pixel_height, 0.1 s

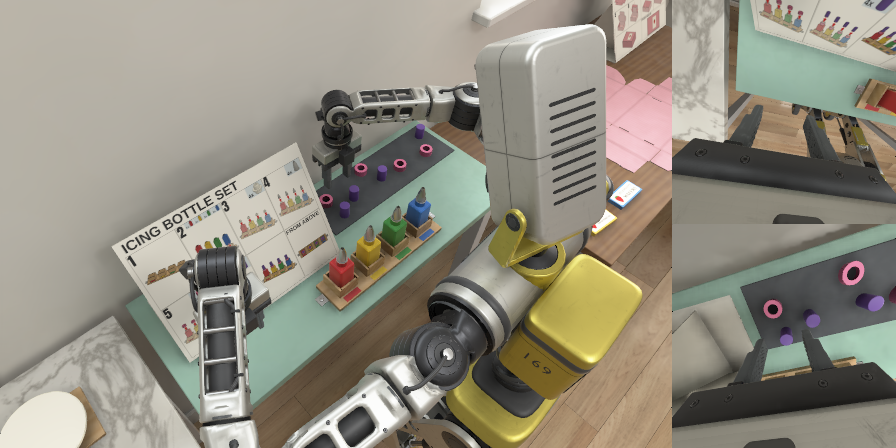R 5 831 790, 0 100 -1, 77 0 64, 49. L -161 754 344, -1 100 0, 74 1 67, 57. Base. Camera 947, 0 79 61, 100 0 0

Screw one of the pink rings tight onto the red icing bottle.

R326183082501496500500 L242332193500500500500 B500500500
